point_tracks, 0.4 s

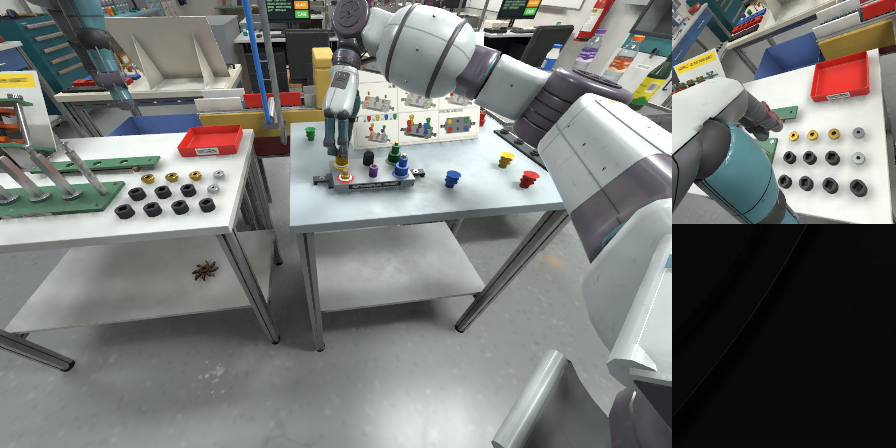R 16 -192 614, 1 70 71, -39 66 -65, 14, tips 21 40 153, 34 75 154, 9 74 154. L -333 -210 370, 0 71 71, 62 55 -55, 119, tips 22 14 152, 30 -130 154, 6 -130 154. Base. Camera 378, 0 -71 -71
0: (341.9, 94.3, 0.529)
1: (343.8, 143.0, 0.625)
2: (338.8, 149.2, 0.603)
3: (0.021, 0.040, 0.153)
4: (0.034, 0.075, 0.154)
5: (0.009, 0.074, 0.154)
10: (47.4, -31.7, 0.285)
11: (119.7, 95.5, 0.331)
12: (108.2, 73.3, 0.408)
13: (0.022, 0.014, 0.152)
14: (0.030, -0.130, 0.154)
15: (0.006, -0.130, 0.154)
base: (0.000, 0.000, 0.000)

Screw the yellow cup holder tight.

0: (341.7, 94.4, 0.529)
1: (342.7, 144.3, 0.621)
2: (339.7, 147.9, 0.608)
3: (0.023, 0.058, 0.147)
4: (0.032, 0.065, 0.152)
5: (0.009, 0.065, 0.151)
10: (47.7, -31.5, 0.285)
11: (119.8, 95.6, 0.332)
12: (108.4, 73.3, 0.409)
